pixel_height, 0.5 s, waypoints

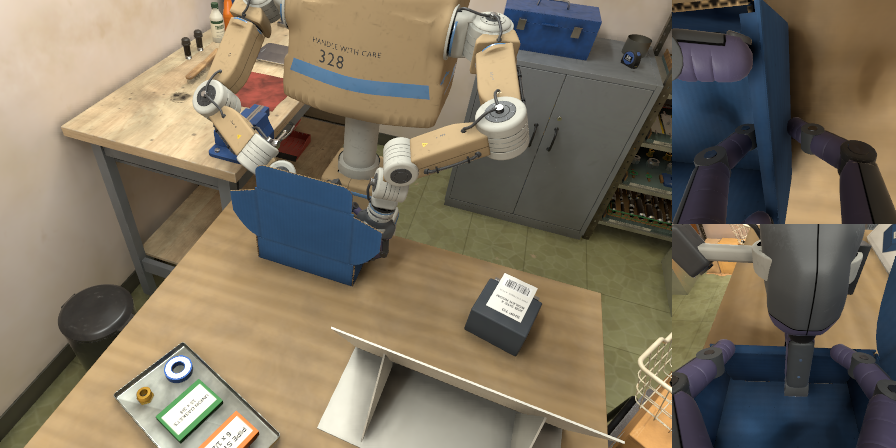R 94 800 829, 81 50 -31, -35 0 -94, 84, tips 0 -52 145, 0 49 146. L 102 857 814, -16 99 6, 92 17 -35, 6, tips 0 10 145, 0 -13 146. Base. Camera 887, 3 68 73, 100 -4 0

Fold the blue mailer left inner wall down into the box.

R357231092502500504502t500502501i500504502 L363255029500500500494t500483492i500526488
